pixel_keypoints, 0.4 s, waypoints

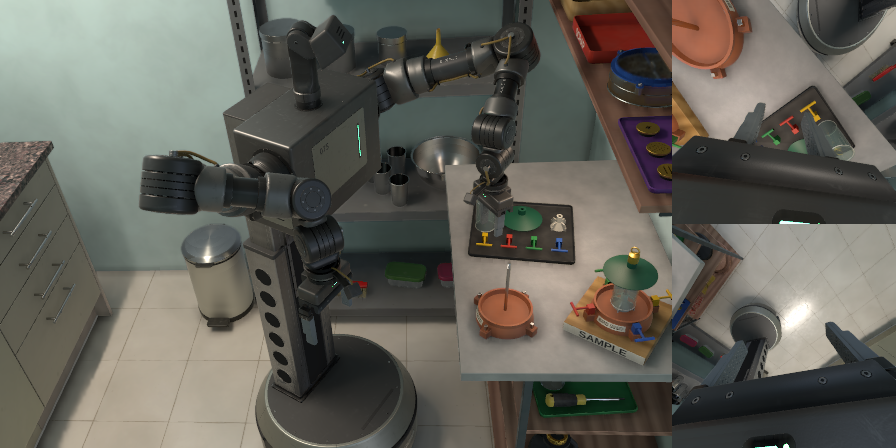R -13 188 1378, 9 78 62, -57 55 -61, 110. L 407 3 1813, 10 77 63, -43 -54 73, 52. Base. Camera 1321, -9 -78 -62

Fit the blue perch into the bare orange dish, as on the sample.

R487574500 L693451527679498521700508534 B500500500
